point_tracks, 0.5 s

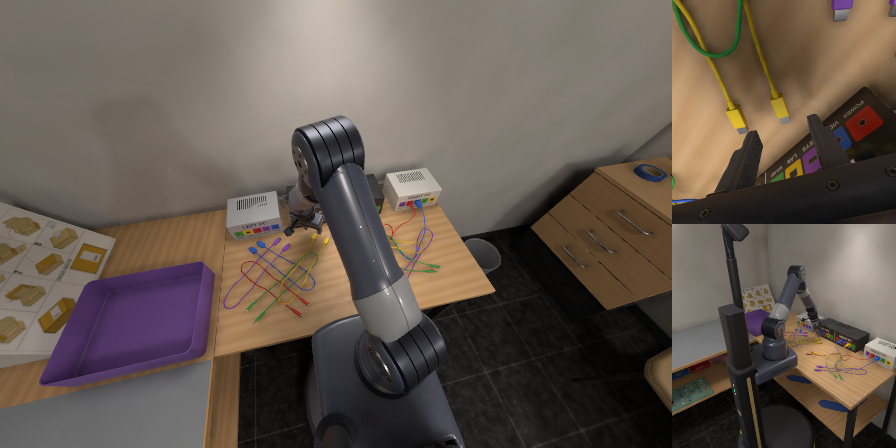R -90 19 878, 10 41 91, -93 -29 23, 49. Base. Head -12 53. Camera 770, 0 -61 -80
0: (305.4, 214.4, 0.769)
1: (320.1, 230.6, 0.870)
2: (304.3, 225.4, 0.886)
base: (0.000, 0.000, 0.000)
head: (-0.203, 0.919)

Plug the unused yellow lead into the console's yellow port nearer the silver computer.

0: (306.5, 220.8, 0.791)
1: (317.9, 235.0, 0.895)
2: (307.6, 231.6, 0.905)
